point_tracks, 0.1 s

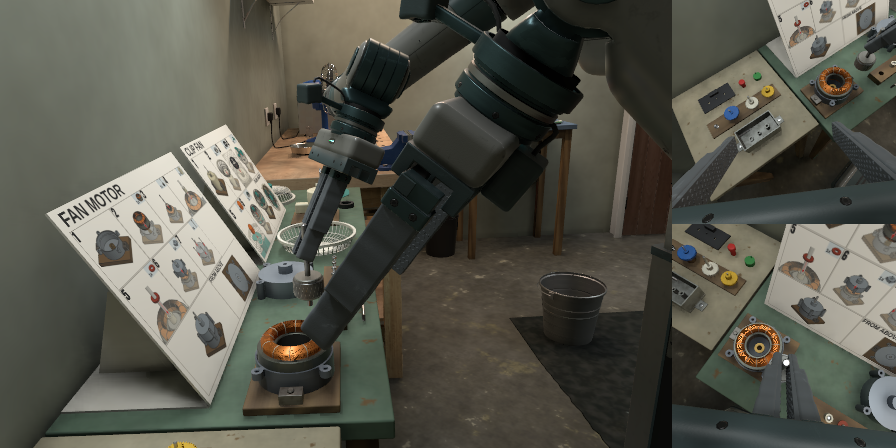R -43 36 686, -38 92 11, -38 -26 89, 7. L 24 50 396, -46 72 51, 48 -29 83, 128. Base. Camera 403, -5 -95 -30
0: (337.3, 168.3, 0.673)
1: (307.4, 251.8, 0.674)
2: (301.0, 245.8, 0.698)
10: (453.0, 168.2, 0.334)
11: (399.5, 253.9, 0.457)
12: (318.9, 328.1, 0.334)
base: (0.000, 0.000, 0.000)

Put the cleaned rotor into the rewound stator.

0: (325.9, 177.6, 0.628)
1: (292.5, 266.1, 0.631)
2: (287.8, 260.9, 0.649)
10: (453.7, 168.4, 0.334)
11: (399.9, 253.7, 0.457)
12: (319.3, 328.3, 0.334)
